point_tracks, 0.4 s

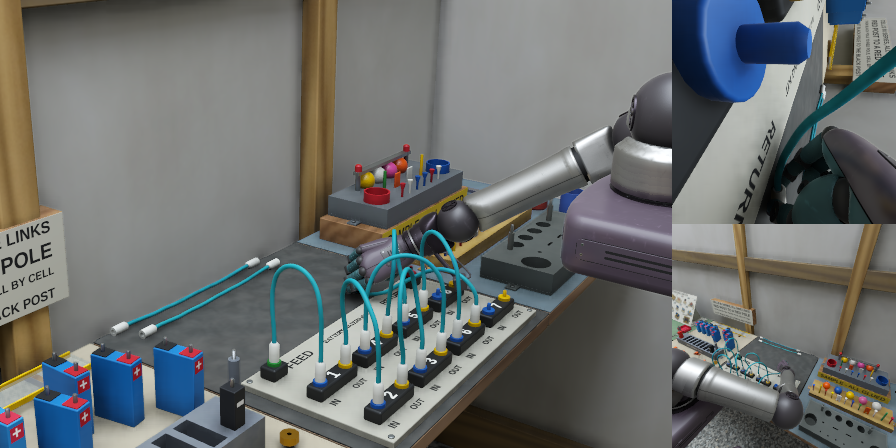R 36 121 1700, -54 42 73, -72 22 -66, 2, tips 15 35 124, 16 61 126, 6 43 72, -10 40 64, -21 39 58. Base. Camera 714, 3 -94 -35
0: (390.7, 261.7, 1.613)
1: (357.9, 284.8, 1.707)
2: (349.8, 287.8, 1.693)
3: (0.015, 0.035, 0.124)
4: (0.016, 0.061, 0.126)
5: (0.006, 0.043, 0.072)
6: (-0.010, 0.040, 0.064)
7: (-0.021, 0.039, 0.058)
base: (0.000, 0.000, 0.000)

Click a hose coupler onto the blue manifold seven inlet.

0: (385.9, 244.2, 1.599)
1: (359.9, 273.2, 1.696)
2: (351.8, 275.8, 1.684)
3: (0.016, 0.043, 0.122)
4: (0.017, 0.052, 0.123)
5: (0.007, 0.044, 0.067)
6: (-0.010, 0.040, 0.059)
7: (-0.020, 0.040, 0.054)
